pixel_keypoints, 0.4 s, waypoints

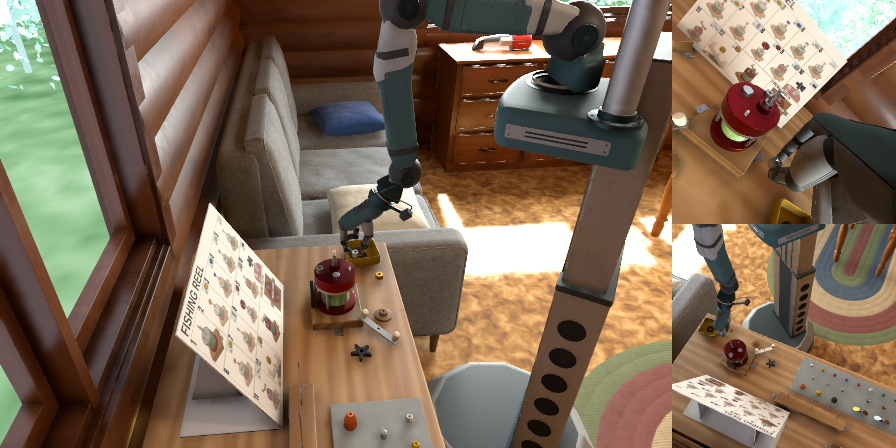R 47 64 1237, 0 83 56, -100 4 -5, 3, tips 16 34 124, 16 59 126, 6 44 64. Base. Camera 839, -1 -84 -54

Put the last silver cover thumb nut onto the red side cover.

R517454453519518457513518457t501512497i502488496m500501499 B500500500
